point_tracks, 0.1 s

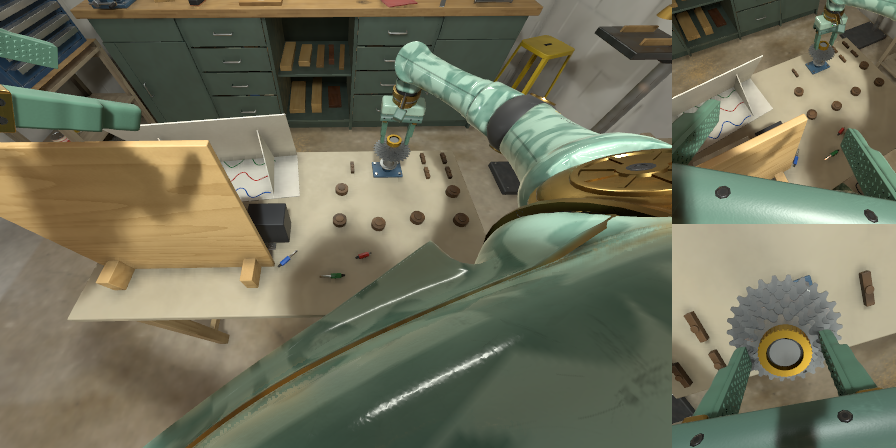R 178 -258 736, 0 53 85, -100 -8 5, 62. L -227 -124 213, 38 -27 88, 80 57 -18, 110. Base. Camera 621, 0 -53 -85
0: (403.4, 100.1, 0.634)
1: (407.4, 138.9, 0.734)
2: (380.1, 137.1, 0.738)
10: (-284.8, 14.4, 0.107)
11: (124.6, 118.3, 0.201)
12: (33.2, 48.8, 0.224)
base: (0.000, 0.000, 0.000)

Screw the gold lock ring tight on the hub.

0: (403.3, 100.4, 0.634)
1: (405.4, 134.9, 0.744)
2: (381.7, 141.7, 0.728)
10: (-284.8, 14.6, 0.107)
11: (124.5, 118.4, 0.202)
12: (33.1, 48.8, 0.224)
